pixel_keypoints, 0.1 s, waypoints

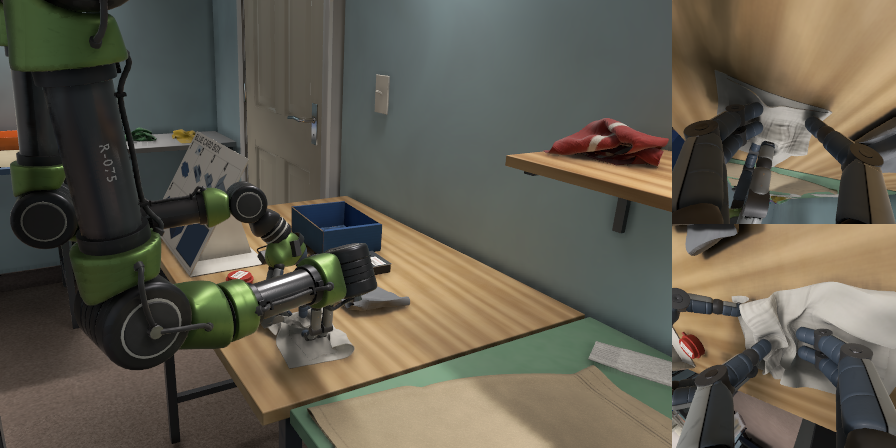R -53 182 1067, -22 71 67, 37 69 -62, 28, tips 0 -23 146, 12 21 147, -12 23 146. L -77 168 1128, 20 98 -5, 75 -12 65, 46, tips 0 32 145, 12 -31 147, -12 -31 147. Base. Camera 537, 3 -95 -32

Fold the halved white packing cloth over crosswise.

R481578505465623508475660499t500495500i500508500m500512501 L449538500474620503446631499t500502500i500499501m500501500 B500499500
